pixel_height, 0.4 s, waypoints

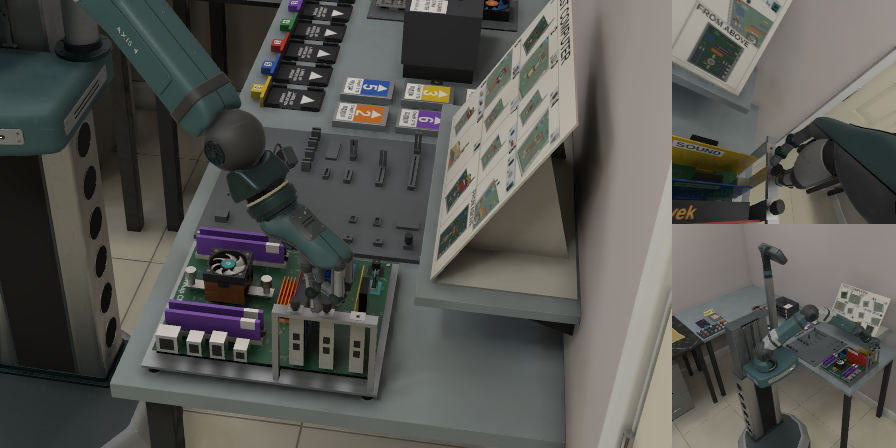R 8 889 1016, 7 100 -5, 80 -9 -60, 0, tips 6 40 125, 26 54 125, 6 45 68. Base. Camera 1040, 1 60 80, 100 -2 0

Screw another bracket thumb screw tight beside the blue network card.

R325300151500500500500t511507498i495493498m500500500 B500500500
